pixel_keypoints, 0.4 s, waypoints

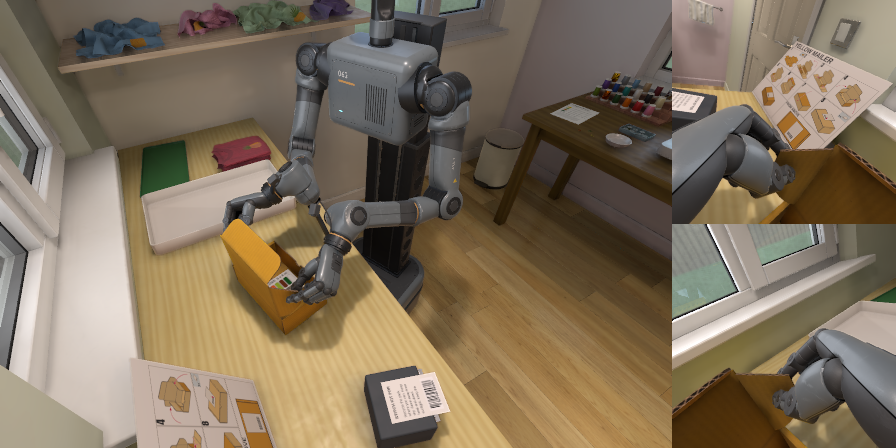R -271 29 895, -29 94 -15, -93 -24 28, 0, tips 16 39 122, 24 53 125, 6 45 63, -14 43 56. L -93 158 753, -77 60 23, -30 -65 70, 0, tips 16 -40 123, 24 -53 125, 6 -45 63, -14 -43 56. Base. Camera 783, -2 -73 -69

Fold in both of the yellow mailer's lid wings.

R421453498409518499403515499t502508497i499490496m500500500r500500500 L498546530456586530459599524t502493497i499511496m500500500r500500500 B500500500
